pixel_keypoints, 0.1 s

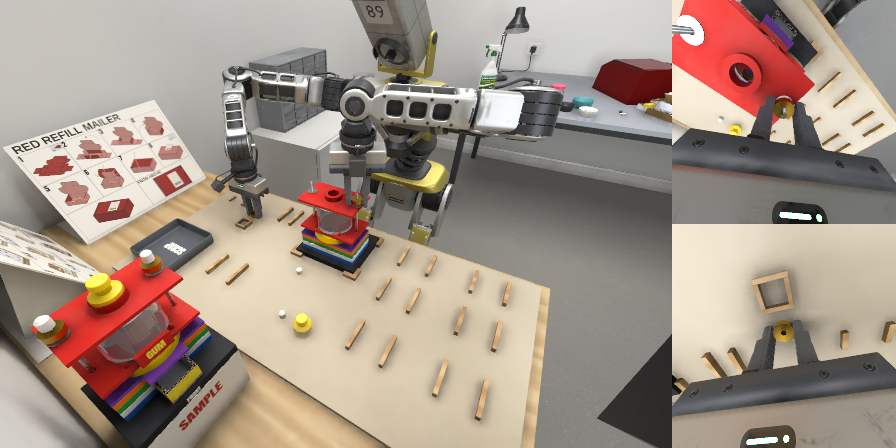R -245 -34 947, 4 78 62, -85 -30 43, 25. L 46 -57 691, 3 78 62, 100 0 -5, 25. Base. Camera 1398, -3 -78 -62

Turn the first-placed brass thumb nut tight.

R410430500423484502414479498 L521383500527464489514457509 B500500500
